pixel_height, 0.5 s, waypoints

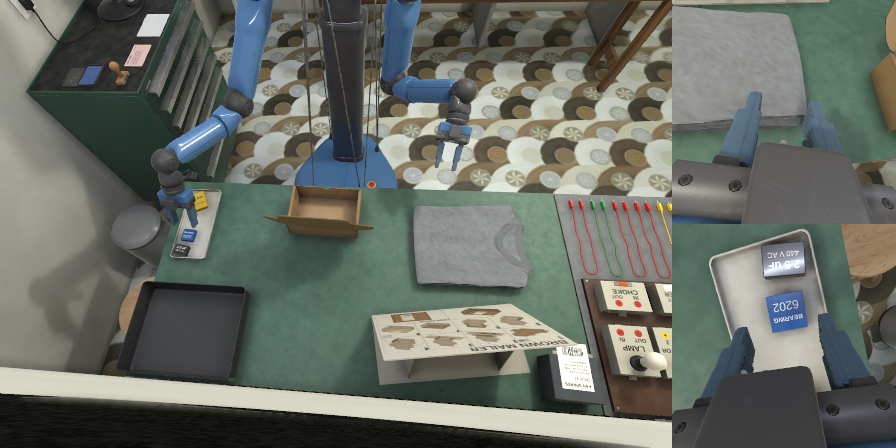R -566 1015 524, -7 90 -43, -99 0 16, 61. L 287 905 638, -24 52 -82, -96 0 28, 40. Base. Camera 1088, -5 90 44, 100 6 0

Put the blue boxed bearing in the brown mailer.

R189233023500498500500 L445164183 B500500500
